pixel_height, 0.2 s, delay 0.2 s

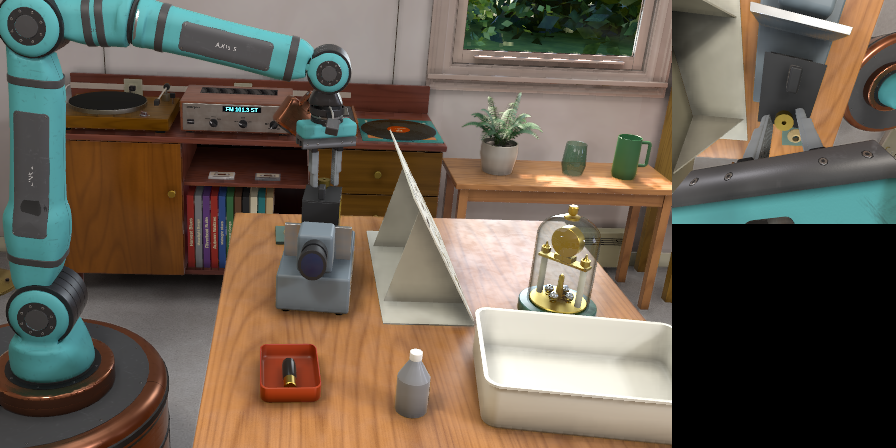R 2 528 1517, 0 100 0, -94 0 -35, 33. Camera 725, 2 38 92, 100 -5 0

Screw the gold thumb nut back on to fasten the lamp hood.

R323179197500402500482
